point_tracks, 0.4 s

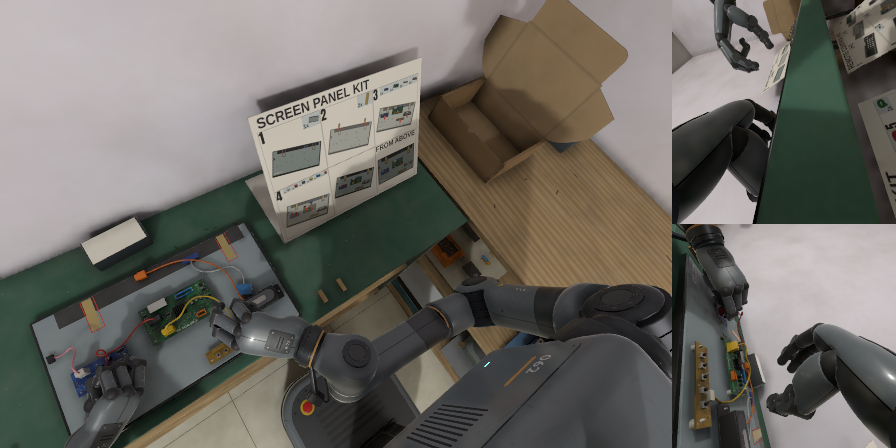R -176 158 588, -64 -28 72, -70 -19 -69, 42, tips 16 18 124, 26 76 124, 6 76 125, -13 41 66. L -391 241 586, -51 -66 55, -77 63 5, 3, tips 14 -32 107, 25 -58 109, 6 -45 63, -14 -43 56. Base. Camera 733, 18 -42 -89
0: (268.4, 351.4, 0.502)
1: (250.0, 313.3, 0.610)
2: (218.1, 313.2, 0.567)
3: (0.016, 0.018, 0.124)
4: (0.026, 0.076, 0.124)
5: (0.006, 0.076, 0.125)
6: (-0.013, 0.041, 0.066)
10: (121.5, 429.9, 0.520)
11: (105.9, 365.0, 0.587)
12: (115.6, 357.0, 0.585)
13: (0.014, -0.032, 0.107)
14: (0.025, -0.058, 0.109)
15: (0.006, -0.045, 0.063)
16: (-0.014, -0.043, 0.056)
base: (0.000, 0.000, 0.000)

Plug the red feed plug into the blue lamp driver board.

0: (268.0, 351.3, 0.502)
1: (249.5, 313.3, 0.610)
2: (217.9, 313.1, 0.567)
4: (0.026, 0.076, 0.125)
10: (121.8, 430.6, 0.525)
11: (108.8, 364.8, 0.593)
12: (117.6, 358.1, 0.592)
13: (0.022, -0.049, 0.099)
14: (0.024, -0.041, 0.098)
16: (-0.013, -0.043, 0.056)
